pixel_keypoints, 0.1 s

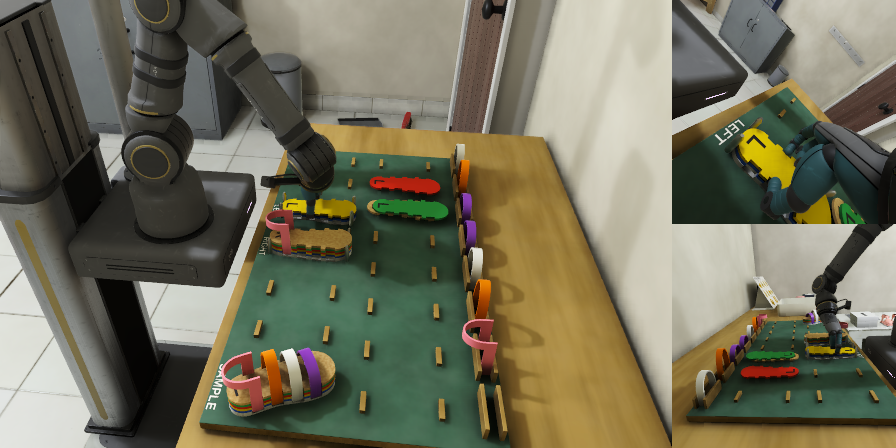R -47 -33 1059, -3 76 65, 10 -64 76, 22, tips 14 15 91, 14 62 92, 5 38 55. Base. Camera 650, 1 -79 -61

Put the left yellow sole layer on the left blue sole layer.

R476398502475481507477468496t500503499i501496499m500500500 B500500500
